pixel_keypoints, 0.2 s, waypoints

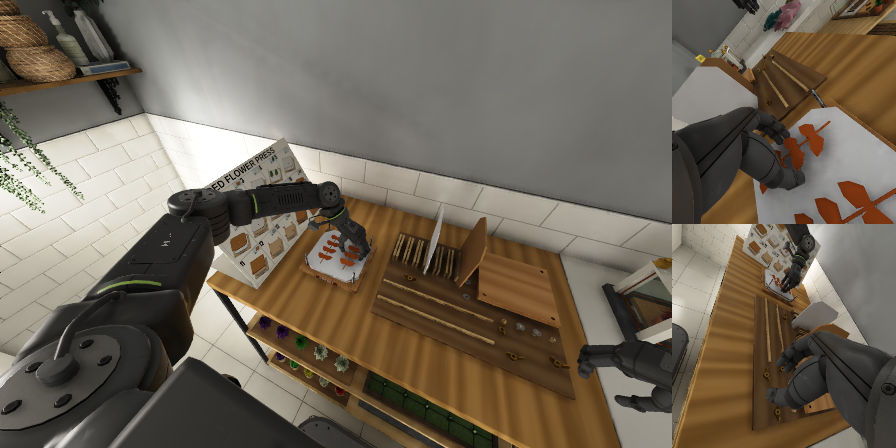R 413 247 344, 0 73 69, -52 -58 62, 30, tips 13 18 105, 19 61 105, 5 60 106, -9 34 55, -18 33 50. L 49 88 683, 0 73 68, -90 -30 32, 46, tips 13 -9 105, 20 -68 106, 5 -68 106, -8 -34 54, -18 -33 49. Base. Head 26 43. Camera 1401, 0 -73 -68

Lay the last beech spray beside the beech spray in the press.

R849702500790766496745712504t500500500i500500500r500500500l500500500 L517501506506538503523547508t500499500i500501500m500500500r500500501l500500500 B500500500
